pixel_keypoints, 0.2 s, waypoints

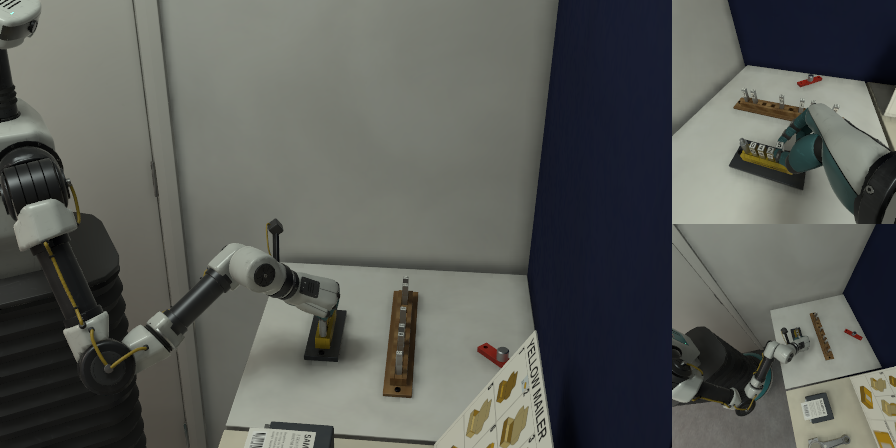R -24 162 1730, 10 44 90, 99 6 -14, 2, tips 15 34 124, 16 56 125, 6 45 63, -10 43 56, -22 42 51. Base. Camera 1081, -1 -88 -48

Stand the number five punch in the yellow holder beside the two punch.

R480588502484621502492622502t502509498i501493498m500500500r500500500l501499500 B500500500
